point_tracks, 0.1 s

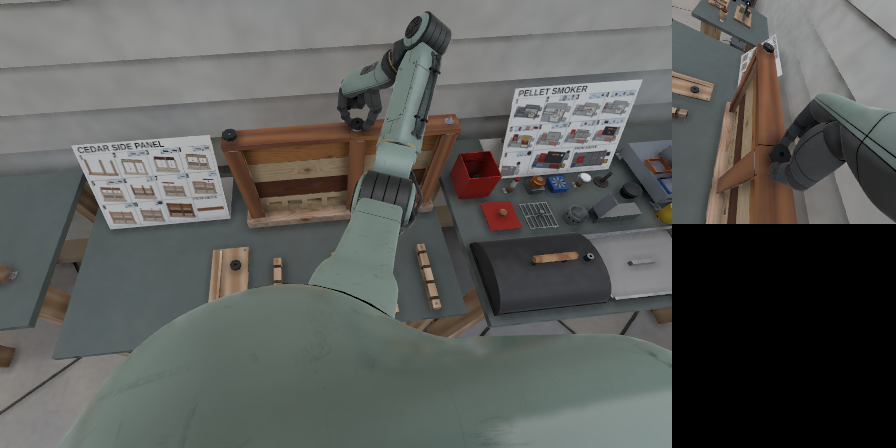R 55 -266 838, 0 50 86, -93 -32 19, 16, tips 20 32 148, 20 79 150, 8 54 76, -13 52 68. Base. Head -24 60. Camera 1688, 0 -50 -86
0: (359.1, 78.8, 0.734)
1: (362.9, 121.8, 0.834)
2: (349.8, 118.2, 0.841)
3: (0.020, 0.032, 0.148)
4: (0.020, 0.079, 0.150)
5: (0.008, 0.054, 0.076)
6: (-0.013, 0.052, 0.068)
base: (0.000, 0.000, 0.000)
head: (-0.414, 1.045)

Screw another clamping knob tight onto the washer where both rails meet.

0: (359.3, 79.3, 0.735)
1: (359.7, 122.0, 0.835)
2: (352.8, 118.9, 0.841)
3: (0.021, 0.043, 0.145)
4: (0.022, 0.069, 0.147)
6: (-0.013, 0.051, 0.068)
